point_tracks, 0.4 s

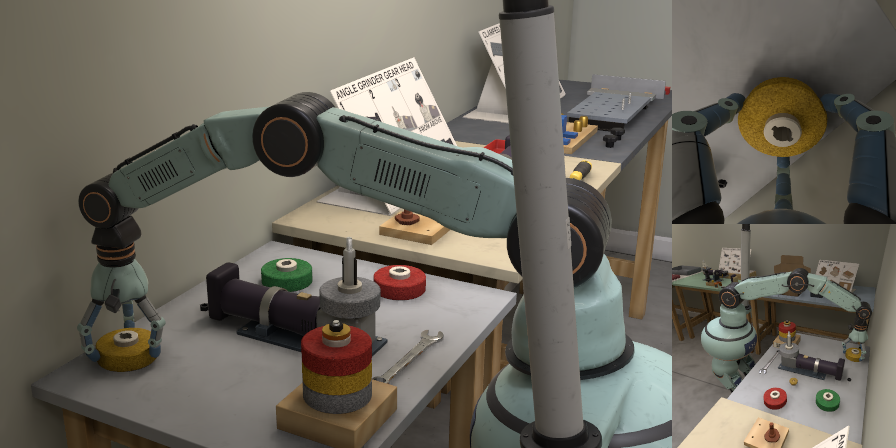R -348 197 1499, 1 93 36, -92 -13 37, 94, tips 0 -56 146, 46 26 146, -48 27 147. Base. Camera 747, -2 -93 -36
0: (117.6, 275.8, 1.456)
1: (153.6, 348.4, 1.478)
2: (96.3, 335.9, 1.520)
3: (0.000, -0.056, 0.146)
4: (0.046, 0.026, 0.146)
5: (-0.048, 0.027, 0.147)
base: (0.000, 0.000, 0.000)

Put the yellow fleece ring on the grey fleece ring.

0: (118.0, 268.1, 1.451)
1: (150.2, 340.0, 1.477)
2: (100.4, 329.6, 1.512)
3: (0.000, -0.032, 0.143)
4: (0.015, 0.010, 0.139)
5: (-0.017, 0.010, 0.140)
